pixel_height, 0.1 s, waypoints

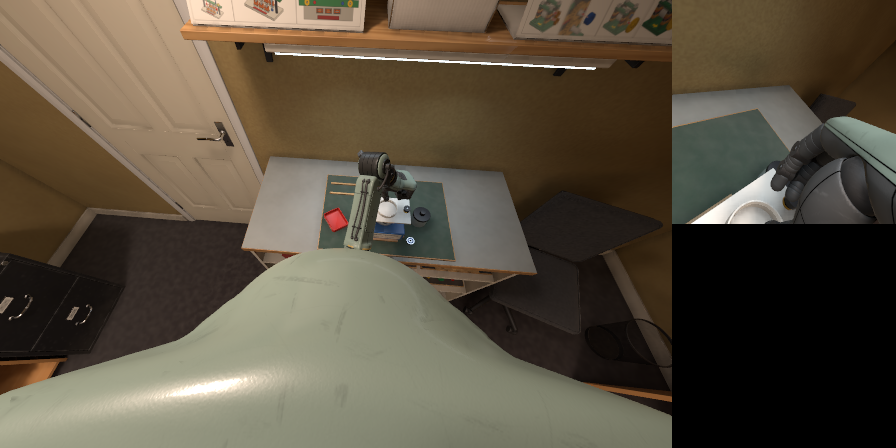R 213 688 490, 0 100 1, 94 -1 34, 31, tips 20 31 149, 31 81 150, 8 81 150, -13 48 80. Camera 915, 0 88 47, 100 0 0

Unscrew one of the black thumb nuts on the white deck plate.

R373198216499517500501t500500500i500500500m500500500r500499499
